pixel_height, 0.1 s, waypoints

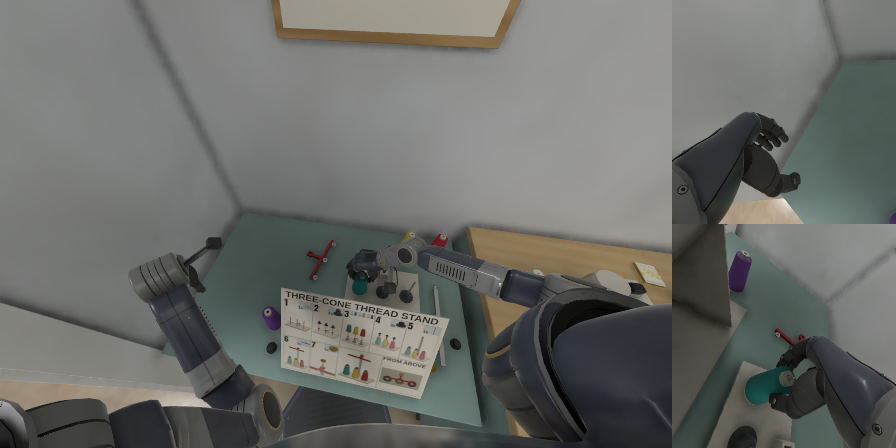R 86 710 334, 0 100 -1, -94 0 35, 34, tips 16 21 124, 24 69 125, 7 70 125, -10 43 56, -22 42 51. L -379 566 255, 0 100 0, 76 0 -65, 50, tips 15 -15 124, 21 -79 126, 4 -79 125, -12 -80 122, -27 -82 109. Base. Camera 823, 0 78 62, 100 0 0

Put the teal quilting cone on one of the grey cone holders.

R360276114501500500505t500497500i500504500m500504500r501500500l501499500 L194280256500501500501t500500500i500500500m500499500r500500500 B501500500
